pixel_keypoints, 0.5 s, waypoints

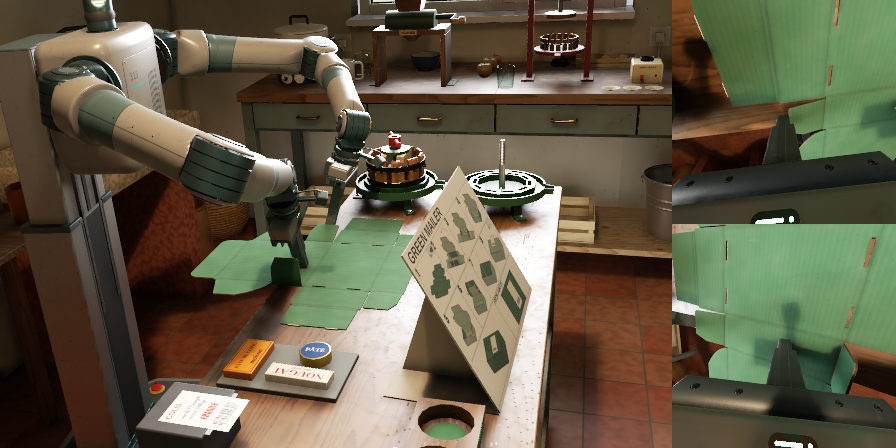R -78 88 1689, 17 71 68, -24 70 -67, 0. L -12 -8 1878, -21 89 41, -26 35 -90, 0. Base. Camera 747, -7 -92 -39

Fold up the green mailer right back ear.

R454503502466553503464562503 L501421488486491468488491469 B500500500
